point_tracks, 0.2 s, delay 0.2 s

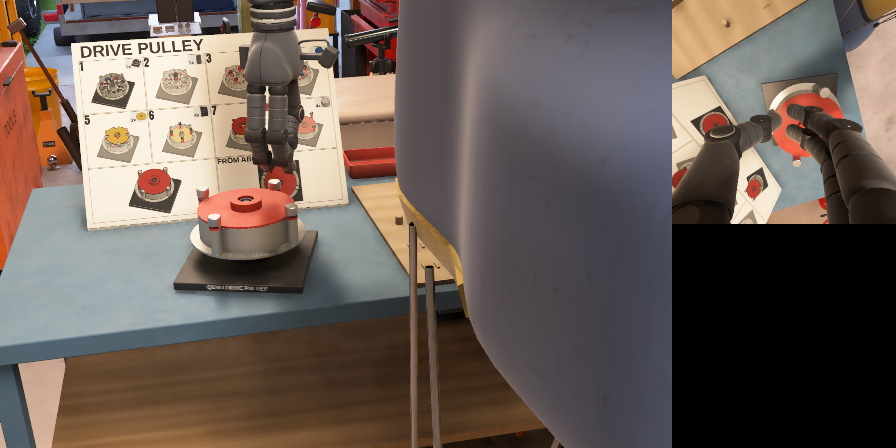R -77 -96 1129, 3 91 41, -29 40 -87, 4, tips 0 -14 177, 15 13 178, -15 13 178. Camera 534, -2 -91 -42
0: (275.4, 69.9, 1.080)
1: (283.4, 151.8, 1.140)
2: (277.2, 157.5, 1.119)
3: (0.000, -0.014, 0.177)
4: (0.015, 0.013, 0.178)
5: (-0.015, 0.013, 0.178)

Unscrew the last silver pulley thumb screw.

0: (275.2, 67.1, 1.095)
1: (288.2, 149.3, 1.149)
2: (272.2, 152.2, 1.140)
